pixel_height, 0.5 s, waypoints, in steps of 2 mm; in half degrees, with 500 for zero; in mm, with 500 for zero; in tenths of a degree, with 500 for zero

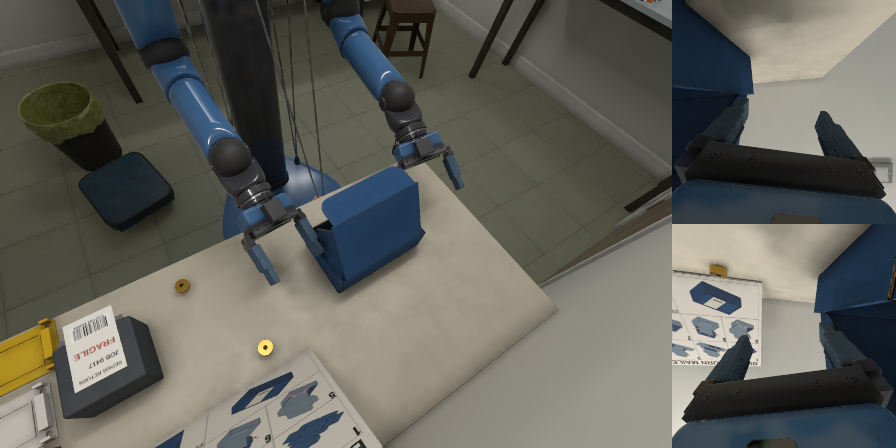R -38 541 227, 56 37 -74, 71 25 66, 94. L 253 550 402, 40 40 -82, 91 -23 33, 94. Base. Camera 1453, 6 87 50, 100 -6 0

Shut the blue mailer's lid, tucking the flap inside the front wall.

R296228496498463551460 L451215441535516535490 B500500500
